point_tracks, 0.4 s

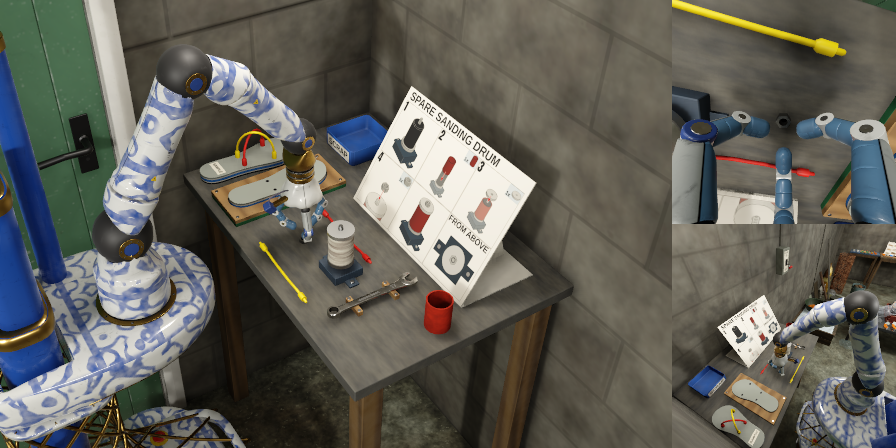R -73 14 1882, 1 77 64, -24 -62 75, 31, tips 0 -25 133, 20 12 133, -19 11 133. Base. Camera 1248, 0 -77 -64
0: (300.0, 186.3, 1.805)
1: (304.7, 236.3, 1.863)
2: (299.8, 222.0, 1.901)
3: (0.000, -0.025, 0.133)
4: (0.020, 0.012, 0.133)
5: (-0.019, 0.011, 0.133)
base: (0.000, 0.000, 0.000)

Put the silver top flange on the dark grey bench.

0: (299.7, 178.0, 1.790)
1: (304.3, 228.6, 1.849)
2: (299.5, 214.7, 1.886)
3: (0.000, -0.023, 0.133)
5: (-0.019, 0.011, 0.132)
